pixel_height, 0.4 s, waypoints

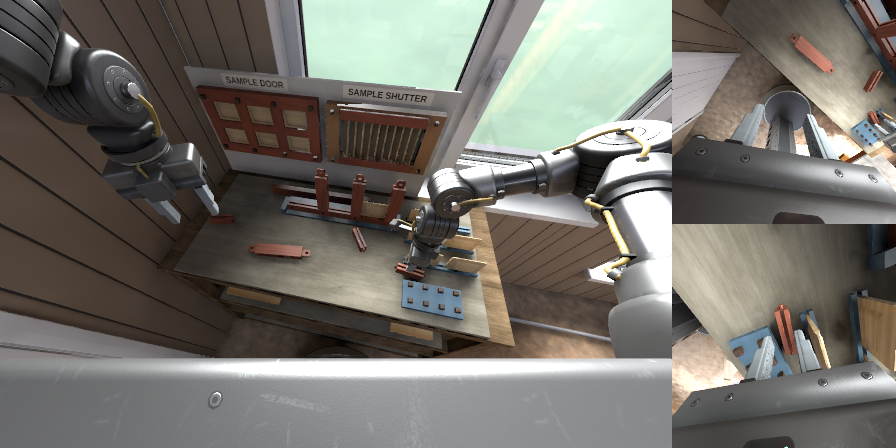R 227 619 300, -1 100 0, 36 0 93, 30. L -260 319 256, 0 100 0, 96 0 29, 56. Base. Head 0 54. Camera 708, 0 81 58, 100 0 0

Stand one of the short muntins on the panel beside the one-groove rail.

R407269034500500499500 L192211389 E500500
